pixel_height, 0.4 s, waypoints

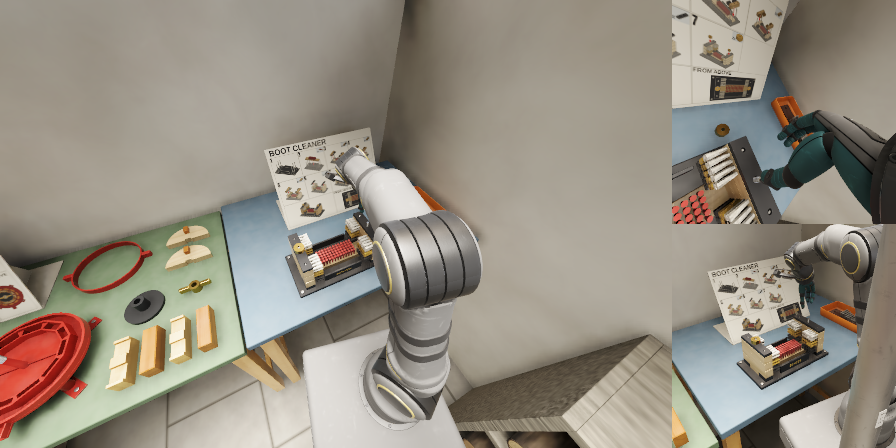R 98 468 510, 0 100 -4, 66 3 75, 45, tips 13 11 105, 20 68 105, 5 68 105. Base. Camera 658, 0 74 68, 100 0 0

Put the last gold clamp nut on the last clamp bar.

R363202167502405501499t500500500i500500500m500499500 B500500500
